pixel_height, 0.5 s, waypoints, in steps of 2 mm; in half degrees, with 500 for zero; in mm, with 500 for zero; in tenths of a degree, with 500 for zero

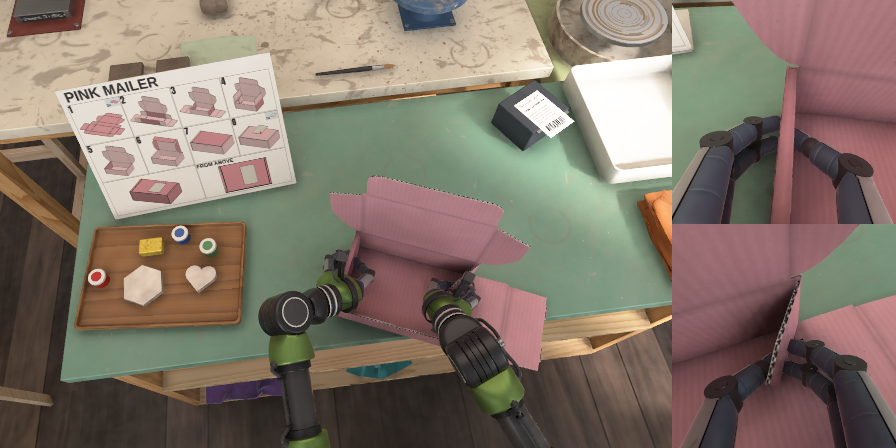R 217 945 311, 34 73 59, 86 1 -51, 0, tips 0 -7 145, 12 11 146, -12 4 144. L 6 934 369, 21 61 76, 96 0 -27, 3, tips 0 10 142, 12 -10 145, -12 -10 144. Base. Camera 1828, -3 90 44, 100 3 0

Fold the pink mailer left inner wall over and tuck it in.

R452290435498498500500t500530480i500474488m500479489 L346283444504474499497t500476487i500519491m500520491 B500500500
